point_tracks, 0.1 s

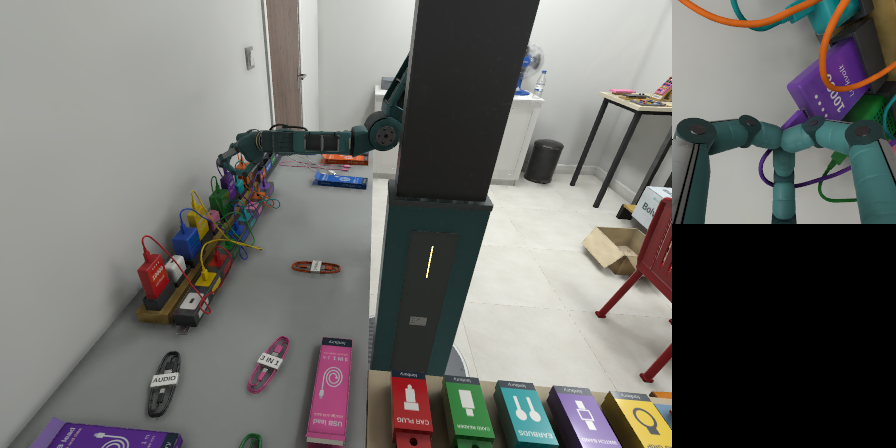R -338 -173 1061, -81 45 37, 20 81 -55, 0, tips 0 -9 137, 5 3 135, -9 5 137. Base. Camera 580, 1 -85 -53
0: (252.1, 144.9, 1.017)
1: (223.3, 163.6, 1.066)
2: (223.5, 168.4, 1.055)
3: (0.000, -0.009, 0.137)
4: (0.005, 0.003, 0.135)
5: (-0.009, 0.005, 0.137)
base: (0.000, 0.000, 0.000)

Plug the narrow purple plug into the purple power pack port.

0: (252.8, 148.1, 1.024)
1: (224.2, 163.9, 1.080)
2: (224.7, 174.5, 1.056)
3: (0.000, 0.015, 0.115)
4: (-0.021, -0.012, 0.104)
5: (0.020, -0.012, 0.102)
